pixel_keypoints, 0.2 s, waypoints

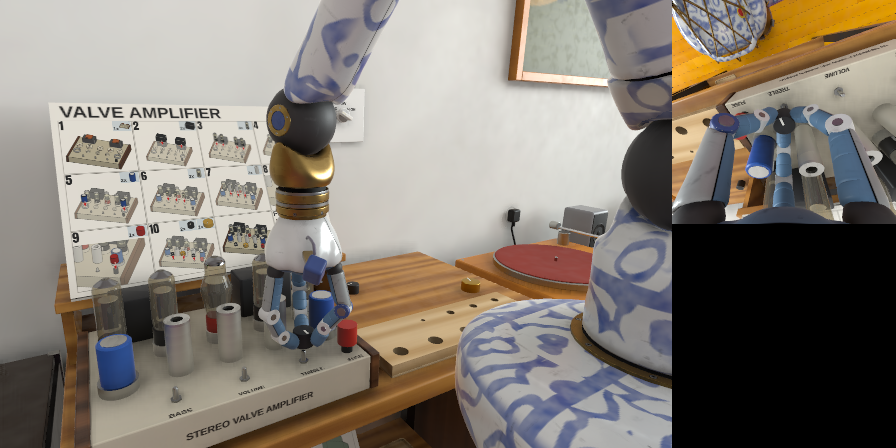R -39 132 516, -1 97 25, -95 -9 30, 18, tips 0 -17 145, 14 8 145, -15 9 146. Base. Camera 1151, 1 -97 -25

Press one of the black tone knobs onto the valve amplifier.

R466523499476667503459661495t500522487i470487479m529484479 B500500500
